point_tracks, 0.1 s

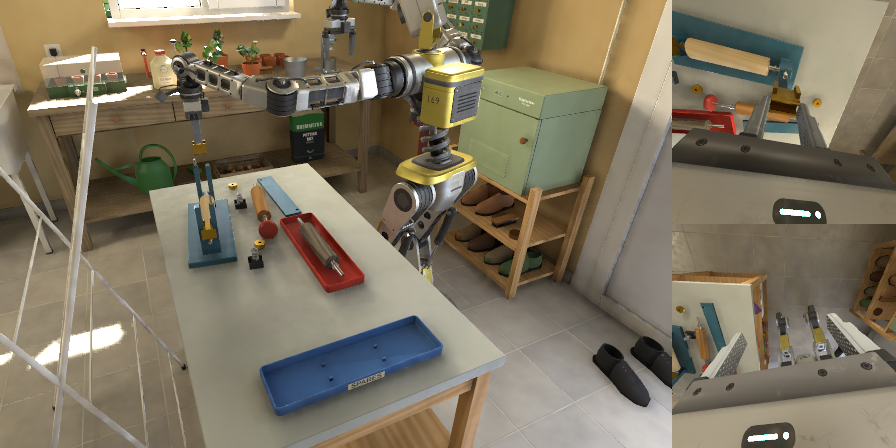R 12 -639 1679, 0 86 51, 76 -33 55, 110. L -416 -263 1349, 0 86 52, -28 -49 82, 37. Base. Camera 720, 0 -86 -51
0: (338.4, 17.8, 1.617)
1: (324.8, 54.9, 1.643)
2: (351.1, 50.8, 1.715)
10: (190.4, 95.9, 1.287)
11: (196.9, 132.7, 1.373)
12: (197.3, 139.0, 1.326)
base: (0.000, 0.000, 0.000)

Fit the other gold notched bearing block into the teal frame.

0: (338.5, 17.8, 1.617)
1: (324.9, 54.8, 1.643)
2: (351.2, 50.8, 1.715)
10: (189.7, 99.4, 1.289)
11: (196.1, 136.5, 1.370)
12: (196.4, 141.7, 1.331)
